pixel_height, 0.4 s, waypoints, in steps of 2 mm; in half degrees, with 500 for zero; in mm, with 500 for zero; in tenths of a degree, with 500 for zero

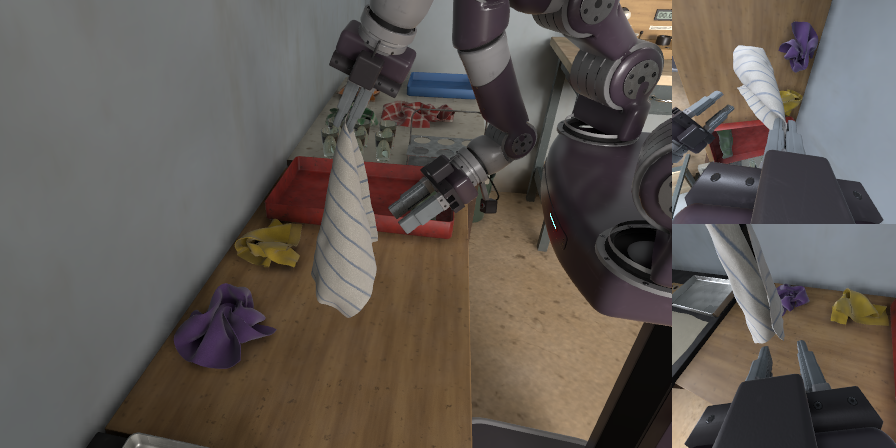R 109 438 692, -80 57 -21, -26 -1 97, 38. L 11 241 644, -35 90 24, -89 -40 21, 6. Base. Camera 1419, -1 55 84, 100 2 0

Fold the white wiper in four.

R396220488499500505500 L346117589500500500501 B500500500
